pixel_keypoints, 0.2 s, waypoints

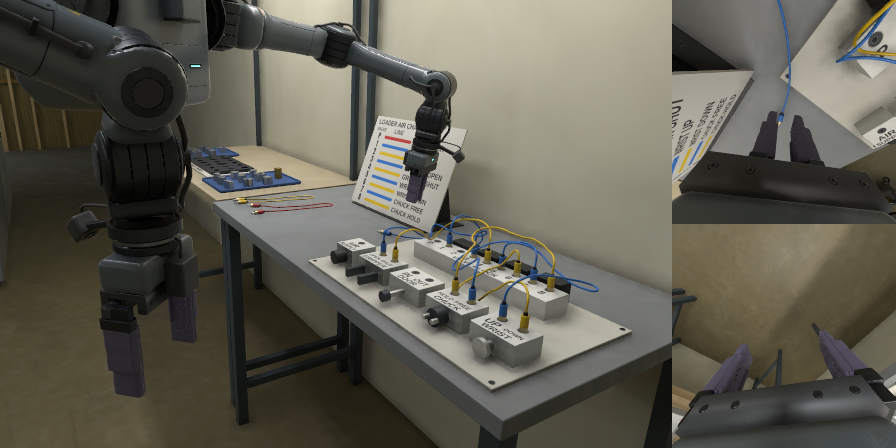R -188 139 544, -1 95 30, 23 -29 93, 94. L 207 -73 1349, -15 91 38, -54 24 -81, 22. Base. Camera 456, 1 -95 -30

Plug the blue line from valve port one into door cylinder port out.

R313535499 L582407510562470517570465516 B500500500
